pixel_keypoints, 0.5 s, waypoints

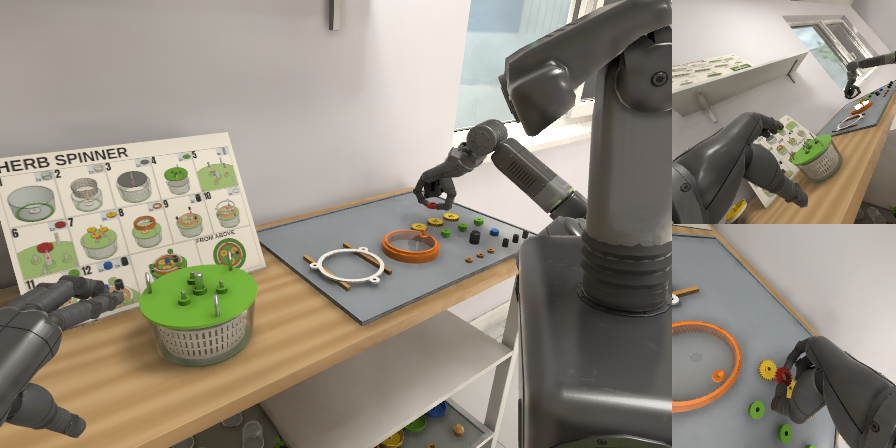R 242 -38 1089, -2 91 41, -72 -29 63, 11, tips 18 29 106, 18 64 108, 7 45 62, -10 43 56, -22 42 51. L -230 127 409, 10 29 95, -12 95 -27, 96, tips 15 12 123, 21 -106 124, 4 -106 125, -13 -107 122, -28 -104 102. Base. Camera 467, 2 -91 -40

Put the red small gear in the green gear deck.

R547412360547494370540490364t500506497i500492497m500500500r500500500l500500500 L146703500 B500500500
